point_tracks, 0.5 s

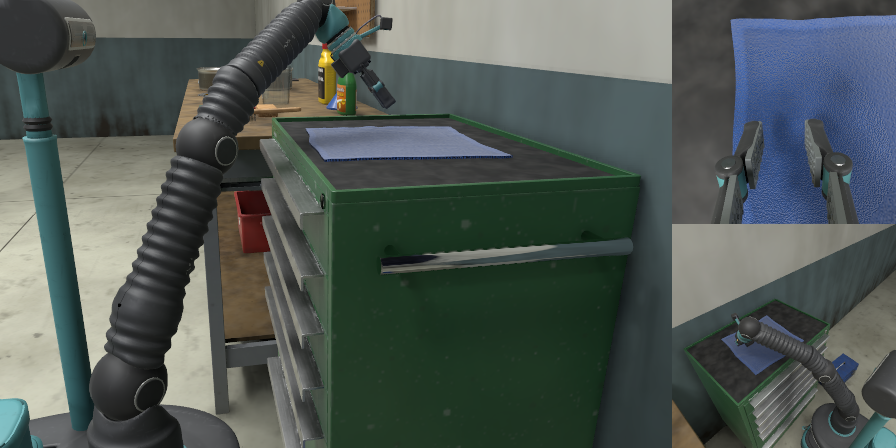R 104 -261 1188, 62 75 22, 5 24 -97, 33. Camera 1161, 1 -95 -32
0: (349.5, 51.4, 1.161)
1: (382.8, 98.0, 1.213)
2: (386.3, 98.7, 1.162)

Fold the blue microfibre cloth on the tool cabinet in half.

0: (343.6, 55.7, 1.202)
1: (379.8, 97.4, 1.252)
2: (382.8, 98.2, 1.204)
